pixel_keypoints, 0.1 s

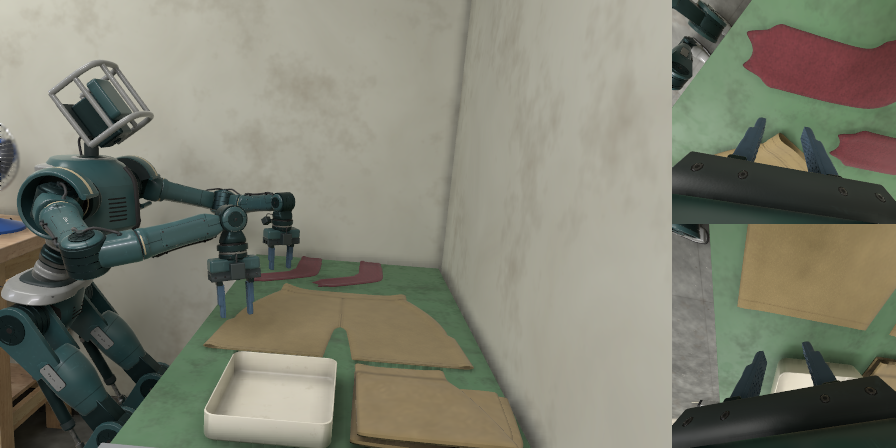R -225 195 1208, 5 100 8, 92 -8 39, 50. L -182 134 1737, -7 98 19, 86 -4 52, 50. Base. Camera 551, 7 -98 -20

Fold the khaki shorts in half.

R394555506380634511412630505 L448509494456562491436564496 B500500500
